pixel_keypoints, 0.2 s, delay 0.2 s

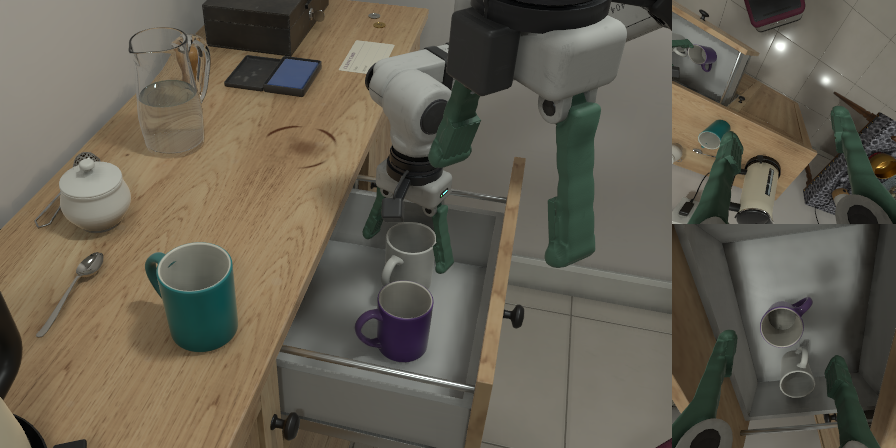R 95 27 991, -1 79 62, -80 -38 47, 100. L 105 -20 460, 0 78 63, 49 55 -68, 100. Camera 1421, 0 -78 -63

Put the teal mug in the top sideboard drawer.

R574320425596484414526421432 L701172500736531500611381500
